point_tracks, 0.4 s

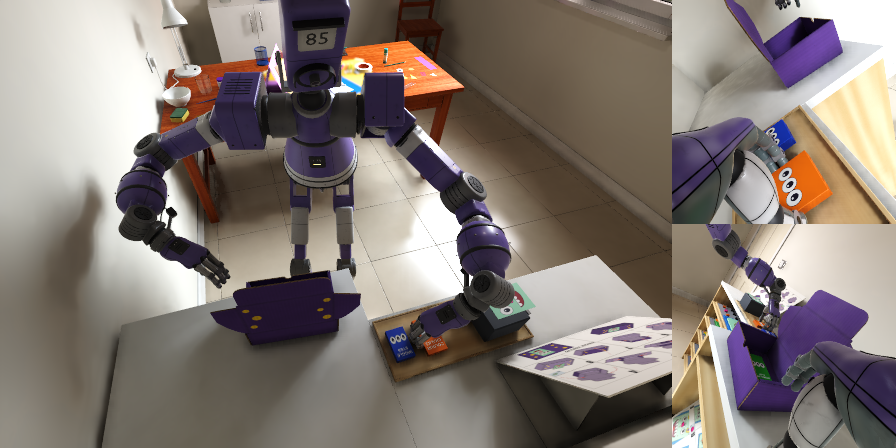R -330 135 863, 32 73 61, 85 6 -52, 77, tips 15 1 124, 21 93 125, 4 93 125, -13 94 122. L 243 285 846, 1 66 75, 96 -21 17, 50, tips 16 -14 124, 21 -78 125, 4 -79 125, -12 -78 122. Base. Camera 1644, -1 -67 -75
0: (185.4, 242.3, 0.790)
1: (200.8, 270.6, 0.888)
2: (224.5, 275.7, 0.838)
3: (0.015, 0.001, 0.124)
4: (0.021, 0.093, 0.125)
5: (0.004, 0.093, 0.125)
6: (-0.013, 0.094, 0.122)
10: (437.2, 309.9, 0.757)
11: (438.8, 327.4, 0.852)
12: (414.7, 334.5, 0.840)
13: (0.016, -0.014, 0.124)
14: (0.021, -0.078, 0.125)
15: (0.004, -0.079, 0.125)
16: (-0.012, -0.078, 0.122)
base: (0.000, 0.000, 0.000)

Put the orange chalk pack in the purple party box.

0: (185.3, 242.4, 0.790)
1: (200.8, 270.7, 0.888)
2: (224.3, 275.8, 0.838)
3: (0.015, 0.002, 0.124)
4: (0.021, 0.092, 0.126)
10: (439.7, 295.1, 0.716)
11: (438.5, 316.0, 0.811)
12: (418.7, 321.7, 0.801)
13: (0.017, -0.047, 0.116)
14: (0.020, -0.059, 0.121)
15: (0.004, -0.068, 0.123)
16: (-0.012, -0.074, 0.121)
